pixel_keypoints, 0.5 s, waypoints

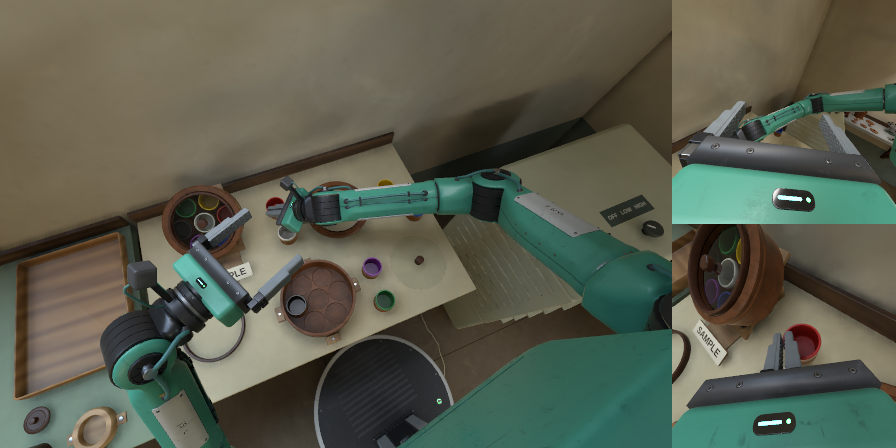R -181 -35 856, -77 2 64, 31 -86 40, 5. L -102 23 456, 68 -63 38, 73 56 -38, 110. Camera 871, 3 -41 -91

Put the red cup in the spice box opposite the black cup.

R511552381473552395475544391 L364607500461561500405486500
